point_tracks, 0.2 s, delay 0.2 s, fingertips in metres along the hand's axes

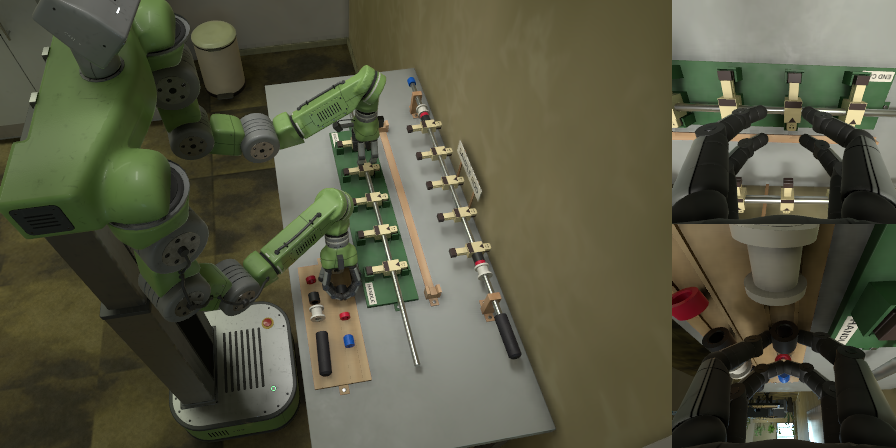R 16 181 1326, 8 90 43, 99 -13 7, 22, tips 19 -18 146, 18 20 146, -18 5 140, -18 -5 140. L 81 -204 1471, 0 57 83, -17 -81 56, 38, tips 19 27 146, 18 -27 147, -18 -27 147, -18 27 147. Base. Camera 1231, -1 -57 -82
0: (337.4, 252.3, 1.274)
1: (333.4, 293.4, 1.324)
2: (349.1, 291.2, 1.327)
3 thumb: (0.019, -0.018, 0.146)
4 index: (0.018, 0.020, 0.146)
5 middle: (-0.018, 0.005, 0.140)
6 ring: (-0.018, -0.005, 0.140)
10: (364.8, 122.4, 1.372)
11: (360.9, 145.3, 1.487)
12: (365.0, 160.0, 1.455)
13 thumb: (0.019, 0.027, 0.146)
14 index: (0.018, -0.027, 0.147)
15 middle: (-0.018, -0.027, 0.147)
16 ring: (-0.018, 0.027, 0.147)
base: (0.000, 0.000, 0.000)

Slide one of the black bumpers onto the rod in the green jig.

0: (338.2, 251.3, 1.266)
1: (336.9, 292.3, 1.318)
2: (347.0, 290.9, 1.320)
3 thumb: (0.019, 0.016, 0.127)
4 index: (0.018, -0.027, 0.115)
5 middle: (-0.018, -0.025, 0.120)
6 ring: (-0.018, 0.025, 0.120)
10: (364.8, 122.4, 1.372)
11: (360.9, 145.3, 1.487)
12: (364.9, 159.9, 1.455)
13 thumb: (0.018, 0.026, 0.147)
16 ring: (-0.018, 0.027, 0.146)
